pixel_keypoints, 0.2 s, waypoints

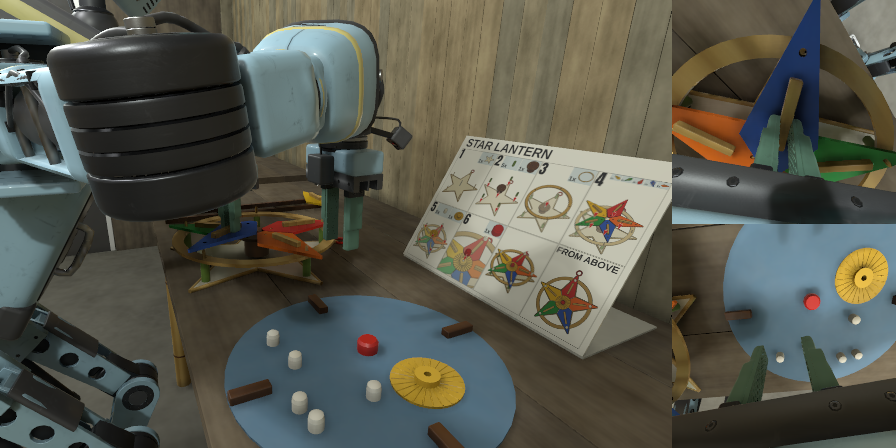R 6 16 560, -2 96 29, 57 25 -78, 38. L -205 2 789, -1 95 31, -90 -14 41, 11. Base. Camera 338, 3 -95 -30

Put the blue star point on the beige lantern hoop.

R506385500 L389412502389501499398504505 B500500500
